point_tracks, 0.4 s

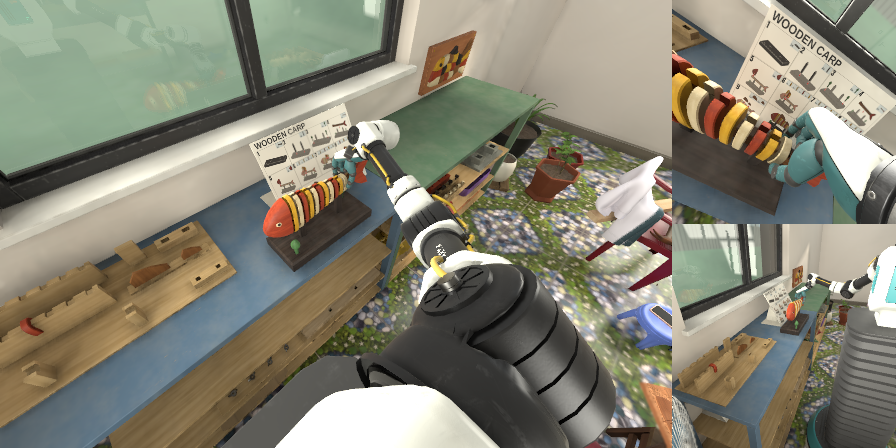R 20 -144 872, -9 72 69, -69 -55 47, 26, tips 16 17 124, 14 72 126, 7 45 62, -10 43 56, -22 42 51. Base. Head -43 49. Camera 740, 0 -65 -76
0: (345.6, 145.9, 0.789)
1: (346.1, 182.7, 0.861)
2: (336.3, 176.1, 0.883)
3: (0.016, 0.017, 0.124)
4: (0.014, 0.072, 0.126)
5: (0.007, 0.045, 0.062)
6: (-0.010, 0.043, 0.056)
7: (-0.022, 0.042, 0.051)
base: (0.000, 0.000, 0.000)
head: (-0.750, 0.855)

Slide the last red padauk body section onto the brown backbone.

0: (345.7, 134.4, 0.760)
1: (348.5, 174.9, 0.827)
2: (334.1, 165.6, 0.858)
3: (0.015, 0.006, 0.124)
4: (0.015, 0.088, 0.125)
5: (0.007, 0.044, 0.072)
6: (-0.010, 0.042, 0.060)
7: (-0.021, 0.040, 0.056)
